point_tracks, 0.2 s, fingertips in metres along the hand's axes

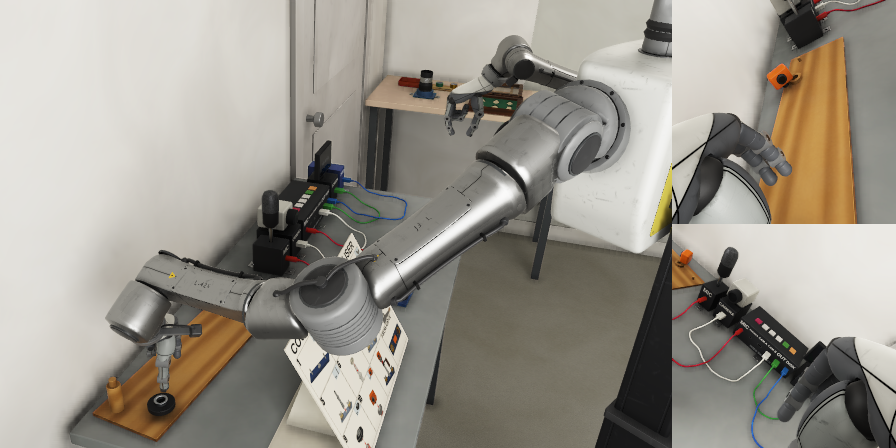R 329 -246 1660, -2 88 48, -99 -10 14, 16, tips 15 28 134, 16 73 135, 7 46 80, -11 43 71. L -310 266 1170, -2 88 48, 12 48 -87, 70, tips 11 -7 134, 26 -93 136, 6 -94 135, -11 -44 71. Base. Camera 1703, 3 -88 -48
0: (465.2, 85.0, 1.602)
1: (466.6, 130.2, 1.657)
2: (452.9, 129.2, 1.662)
3 thumb: (0.015, 0.028, 0.134)
4 index: (0.016, 0.073, 0.135)
5 middle: (0.007, 0.046, 0.080)
6 ring: (-0.011, 0.043, 0.071)
10: (161.4, 313.8, 1.112)
11: (165.5, 383.0, 1.130)
12: (171.0, 350.2, 1.209)
13 thumb: (0.011, -0.007, 0.134)
14 index: (0.026, -0.093, 0.136)
15 middle: (0.006, -0.094, 0.135)
16 ring: (-0.011, -0.044, 0.071)
base: (0.000, 0.000, 0.000)

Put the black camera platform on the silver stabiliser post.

0: (465.1, 85.0, 1.602)
1: (466.5, 130.2, 1.657)
2: (452.9, 129.2, 1.662)
3 thumb: (0.014, 0.028, 0.134)
4 index: (0.017, 0.073, 0.135)
5 middle: (0.007, 0.047, 0.080)
6 ring: (-0.011, 0.043, 0.072)
10: (151.8, 327.3, 1.097)
11: (158.9, 397.1, 1.115)
12: (158.2, 363.8, 1.192)
14 index: (0.026, -0.094, 0.136)
16 ring: (-0.011, -0.043, 0.072)
